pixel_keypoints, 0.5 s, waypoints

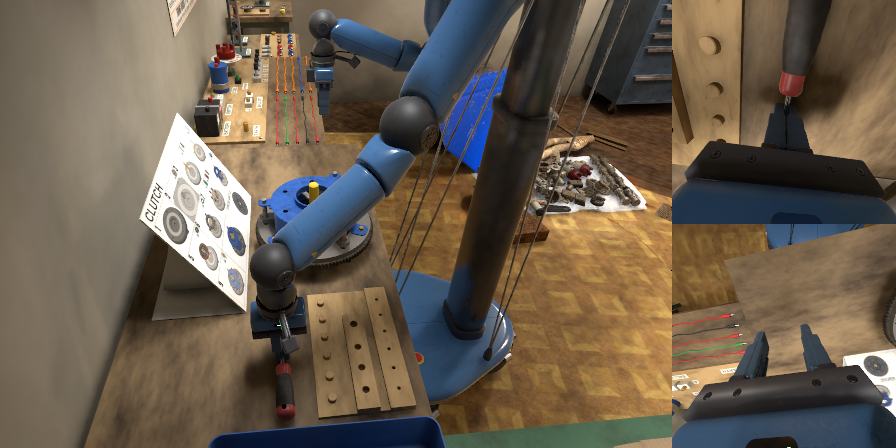R -37 -342 1307, -1 78 62, 10 62 -78, 46. L -103 242 858, -1 78 63, -99 8 -12, 6. Base. Camera 742, 1 -78 -63

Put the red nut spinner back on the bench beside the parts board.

R486262500 L441626499433690498457686501 B500500500
